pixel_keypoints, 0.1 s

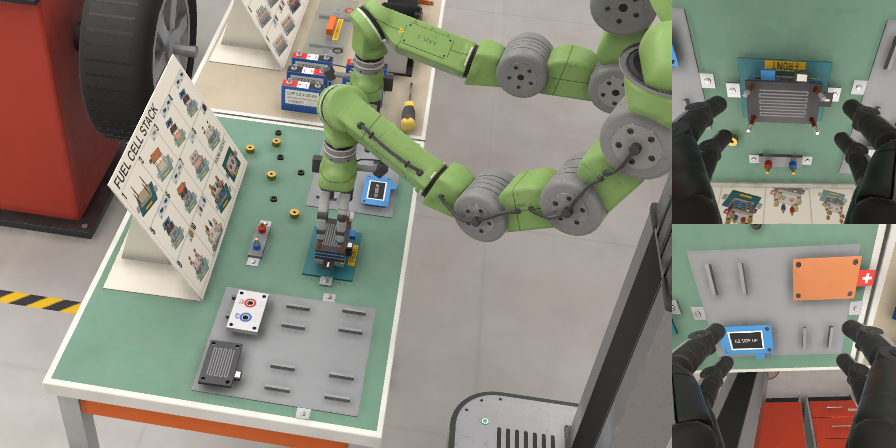R 59 -206 1974, -5 74 67, 17 -66 73, 108, tips 18 -62 147, 18 62 147, -18 62 147, -18 -61 147. L -1 -18 1788, -5 74 67, -14 66 -74, 107, tips 18 62 147, 18 -61 147, -18 -61 147, -18 61 147. Base. Camera 1296, 5 -74 -67

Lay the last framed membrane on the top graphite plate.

R530284500522382499531328501i500501500m500500500r500500500 L502411499494518498503450500t500500500i500500500m500500500r500500500 B500500500
